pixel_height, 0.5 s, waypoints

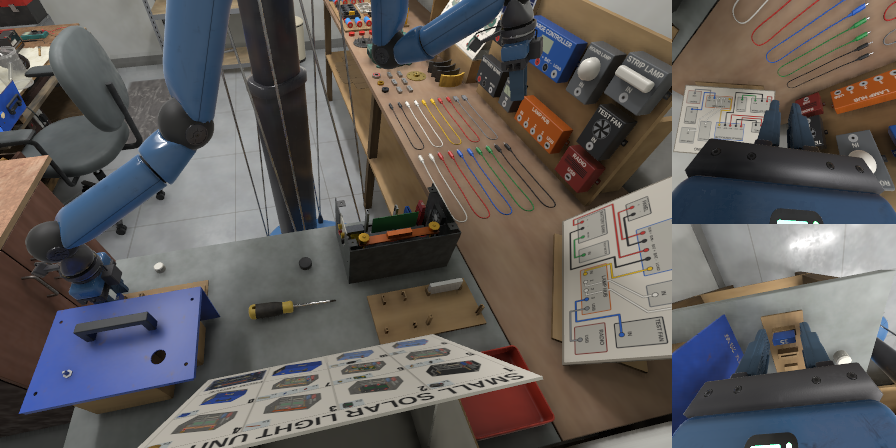R -517 694 360, 0 100 0, -20 0 98, 44. L 438 409 757, 32 93 -20, 53 0 85, 16. Base. Camera 726, -1 76 64, 100 1 0

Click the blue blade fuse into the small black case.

R117299032500500500456 L518092317 B500500500
